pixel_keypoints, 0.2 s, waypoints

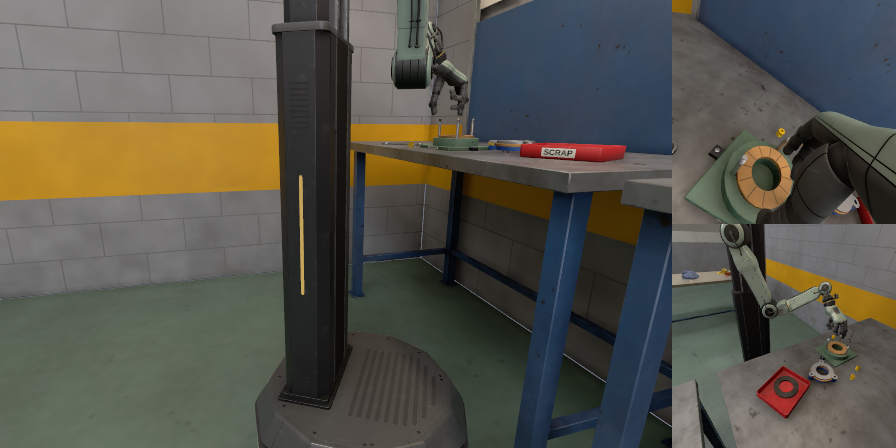R 397 -405 1332, -1 96 29, 96 -7 27, 64, tips 23 7 147, 24 111 150, 6 69 132, -13 48 80. Base. Camera 942, 1 -97 -26

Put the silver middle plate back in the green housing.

R613276500593329495626330505t497482501i507513500m502549518r500500500 B500500500
